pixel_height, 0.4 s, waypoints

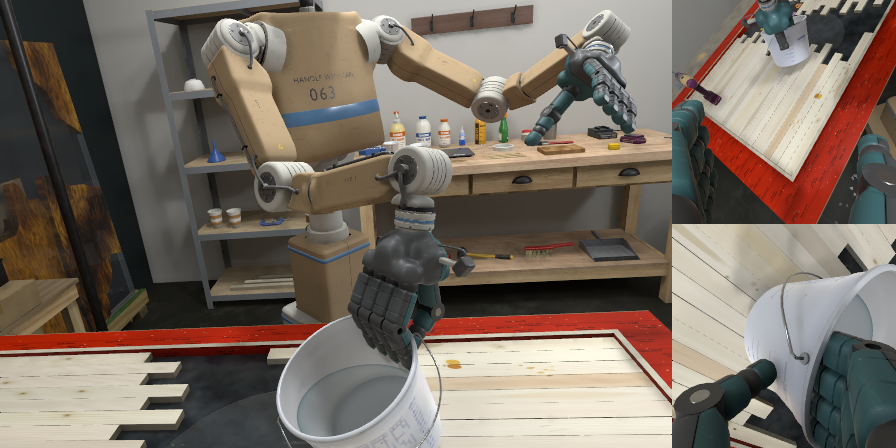R 61 413 618, -19 96 -19, -81 -26 -53, 12, tips 0 -21 179, 43 17 183, 14 16 183, -14 16 183, -43 17 183. L 475 157 961, -51 64 -57, -47 35 81, 156, tips 0 97 180, 43 -93 183, 14 -93 183, -14 -93 183, -43 -93 183. Camera 595, -3 32 95, 100 10 0

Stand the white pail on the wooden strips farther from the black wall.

R409332200499491511488t500521491i500491496m500492497r500492497l500491496 L571122439
